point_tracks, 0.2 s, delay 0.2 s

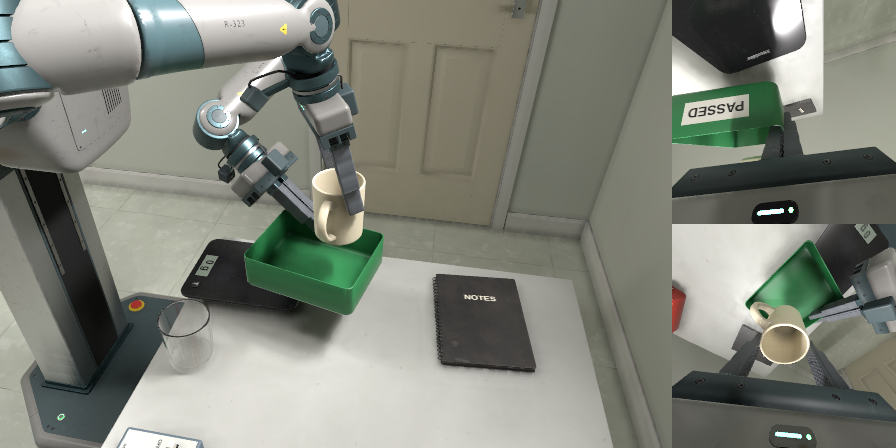R 14 -52 810, 23 73 64, -30 -57 76, 78. L -22 8 946, 71 69 12, 41 -55 73, 2. Camera 700, 0 -80 -60
0: (324.8, 120.9, 0.733)
1: (354.6, 206.2, 0.772)
2: (334.2, 172.5, 0.847)
10: (273.1, 180.5, 0.933)
11: (325.0, 224.3, 0.955)
12: (319.7, 231.3, 0.938)

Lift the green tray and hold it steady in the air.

0: (327.9, 131.0, 0.746)
1: (355.8, 212.4, 0.790)
2: (337.7, 182.1, 0.857)
10: (273.1, 180.6, 0.933)
11: (324.7, 224.8, 0.954)
12: (319.7, 231.1, 0.939)
